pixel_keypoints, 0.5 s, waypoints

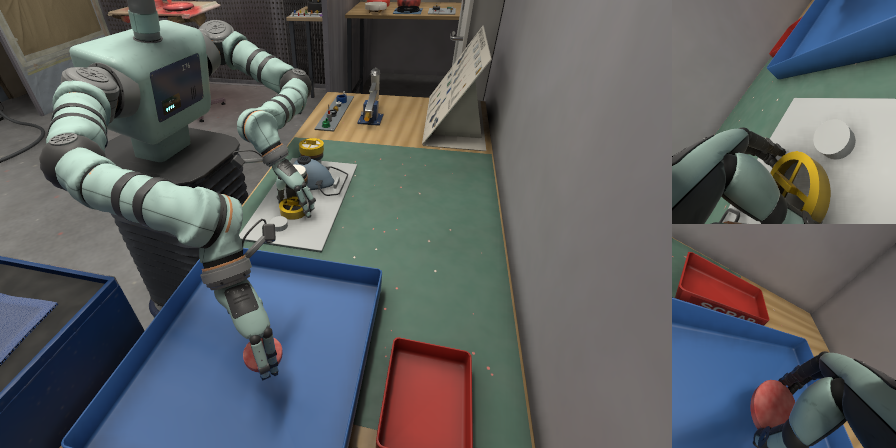R -107 181 552, 3 78 62, 46 54 -70, 51, tips 13 10 105, 18 75 108, 3 72 105. L -100 -42 923, 3 78 62, -82 -34 47, 71, tips 13 4 105, 18 -86 105, 3 -73 105. Base. Camera 1410, -3 -78 -62

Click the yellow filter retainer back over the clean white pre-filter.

R411602501420663491433708510t500509499i500501499m501492499 L450373460444438459468451467t500495501i500502501m501502500 B500500500
